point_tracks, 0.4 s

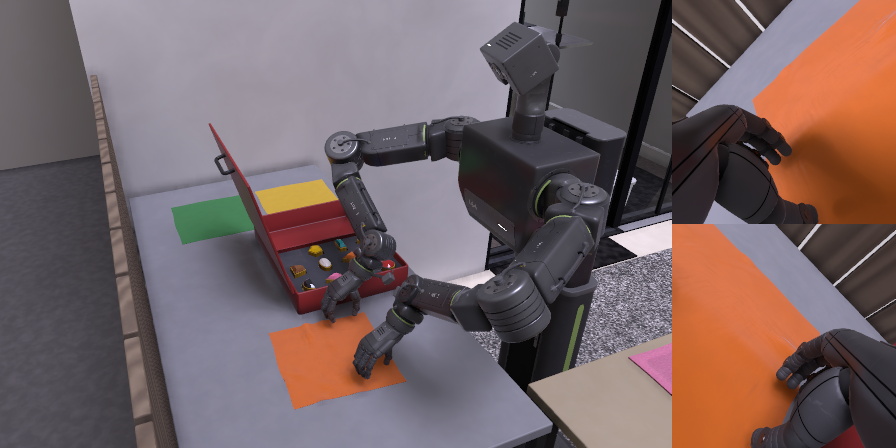R 17 227 1428, 1 87 50, -93 19 -31, 46, tips 13 9 104, 18 67 105, 3 67 105, -11 68 102, -23 70 91. L 84 314 1278, 1 87 50, 93 -19 31, 47, tips 13 -8 105, 18 -67 105, 3 -68 105, -11 -68 102, -24 -70 92. Base. Camera 951, -2 -86 -51
0: (341.8, 274.8, 1.368)
1: (354.1, 311.1, 1.438)
2: (329.5, 317.4, 1.418)
3: (0.013, 0.009, 0.104)
4: (0.018, 0.067, 0.105)
5: (0.003, 0.067, 0.105)
6: (-0.011, 0.068, 0.102)
7: (-0.023, 0.070, 0.091)
10: (374.0, 321.7, 1.218)
11: (386.2, 359.8, 1.288)
12: (359.0, 367.7, 1.268)
13: (0.013, -0.008, 0.105)
14: (0.018, -0.067, 0.105)
15: (0.003, -0.068, 0.105)
16: (-0.011, -0.068, 0.102)
17: (-0.024, -0.070, 0.092)
base: (0.000, 0.000, 0.000)

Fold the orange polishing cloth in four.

0: (318.7, 285.7, 1.361)
1: (332.3, 322.4, 1.429)
2: (307.3, 327.7, 1.413)
3: (0.013, 0.010, 0.105)
5: (0.004, 0.068, 0.105)
10: (345.6, 337.2, 1.204)
11: (359.5, 375.5, 1.272)
12: (331.8, 382.4, 1.255)
13: (0.013, -0.011, 0.105)
